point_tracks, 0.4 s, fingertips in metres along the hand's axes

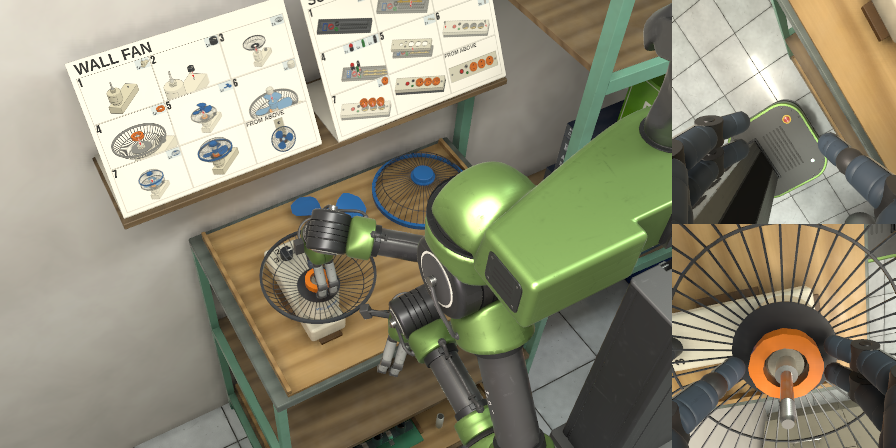R -36 109 1649, 1 65 76, 37 71 -60, 59, tips 0 -38 145, 12 38 147, -12 38 147. L 105 251 1557, -19 68 71, 17 -69 71, 51, tips 0 35 145, 12 -34 147, -12 -34 147. Base. Camera 2354, -1 -64 -77
0: (315.7, 239.0, 1.557)
1: (310.8, 261.6, 1.673)
2: (324.5, 290.4, 1.625)
3 thumb: (0.000, -0.038, 0.145)
4 index: (0.012, 0.038, 0.147)
5 middle: (-0.012, 0.038, 0.147)
10: (404.5, 315.2, 1.472)
11: (391.1, 337.8, 1.582)
12: (386.6, 367.3, 1.531)
13 thumb: (0.000, 0.035, 0.145)
14 index: (0.012, -0.034, 0.147)
15 middle: (-0.012, -0.034, 0.147)
base: (0.000, 0.000, 0.000)

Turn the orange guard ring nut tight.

0: (315.6, 239.2, 1.556)
1: (303.0, 269.5, 1.659)
2: (331.5, 281.7, 1.639)
3 thumb: (0.000, -0.033, 0.146)
4 index: (0.012, 0.031, 0.147)
5 middle: (-0.012, 0.031, 0.147)
10: (404.2, 315.3, 1.472)
11: (390.8, 337.8, 1.582)
12: (386.3, 367.4, 1.532)
13 thumb: (0.000, 0.035, 0.146)
15 middle: (-0.012, -0.033, 0.147)
